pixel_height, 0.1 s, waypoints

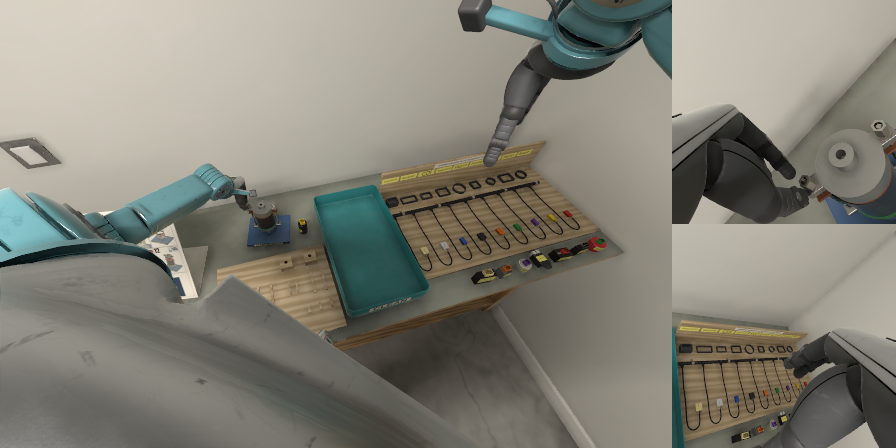R 225 205 310, 0 100 0, 55 0 84, 96, tips 15 -12 123, 21 106 124, 4 106 125. L -297 628 563, 1 100 0, 14 0 -99, 4, tips 15 -33 125, 16 -60 125, 6 -43 75. Base. Camera 782, 0 80 61, 100 0 0

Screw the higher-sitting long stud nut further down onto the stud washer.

R501133577 L243202170500500500499t499499499i499499501m500500499 B500500499
